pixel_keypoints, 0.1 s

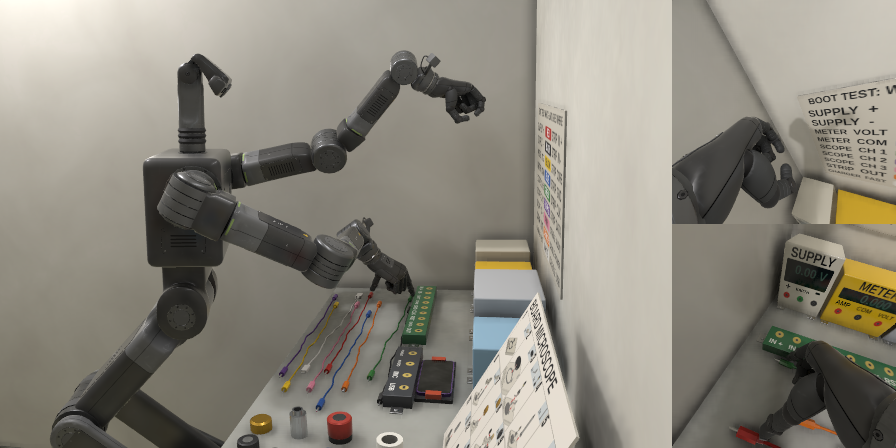R 163 190 1755, 6 80 60, 97 10 -24, 71, tips 15 -12 123, 15 104 124, 6 44 74, -10 40 66, -21 39 60. L 349 -264 1558, 45 89 5, -83 44 -33, 8, tips 17 -30 106, 18 -64 108, 7 -44 75, -10 -40 66, -21 -39 60. Base. Camera 1339, -5 -98 -21

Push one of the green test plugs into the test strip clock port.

R555552500539596501573603500t500500500i500505498m500500500r500500500l500500500 L614280500t500500500i500500500m500500500r500500500l500500500 B500500500
